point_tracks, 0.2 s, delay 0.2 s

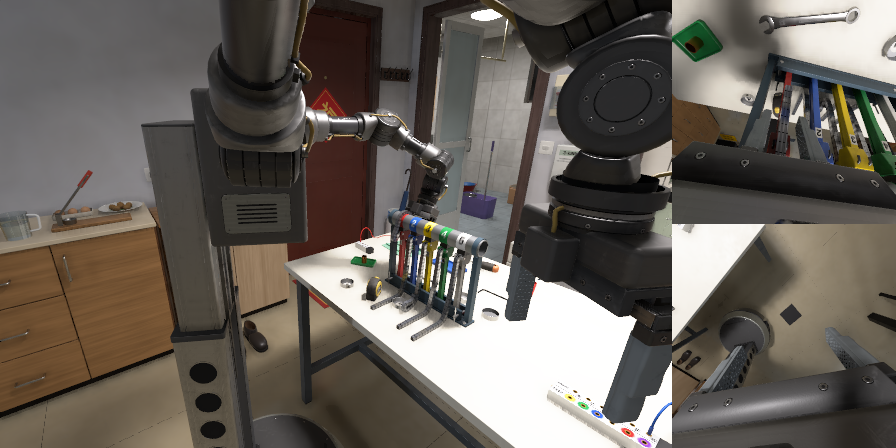R 201 111 294, 0 94 34, 12 33 -93, 110. L 270 42 1182, -41 91 2, 58 27 -77, 35. Base. Camera 623, 0 -94 -33
0: (594.3, 220.6, 0.254)
1: (513.1, 305.7, 0.355)
2: (628.3, 409.4, 0.234)
10: (423.6, 204.2, 1.180)
11: (415.7, 237.0, 1.161)
12: (404.2, 232.4, 1.204)
base: (0.000, 0.000, 0.000)

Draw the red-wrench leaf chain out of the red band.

0: (594.4, 220.7, 0.254)
1: (513.2, 305.7, 0.355)
2: (628.4, 409.4, 0.234)
10: (423.7, 204.2, 1.180)
11: (412.1, 235.5, 1.175)
12: (407.9, 233.8, 1.190)
